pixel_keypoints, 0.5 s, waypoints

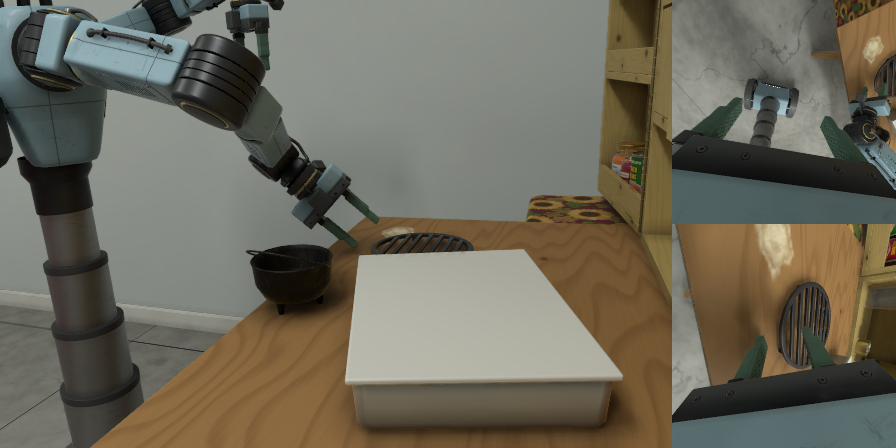R 48 10 1014, 77 63 13, 64 -73 -24, 50. L -183 -348 1211, 7 96 27, 53 20 -83, 110. Camera 1248, -7 -96 -27

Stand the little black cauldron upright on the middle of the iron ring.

R473412488509497486532463483 L411177500
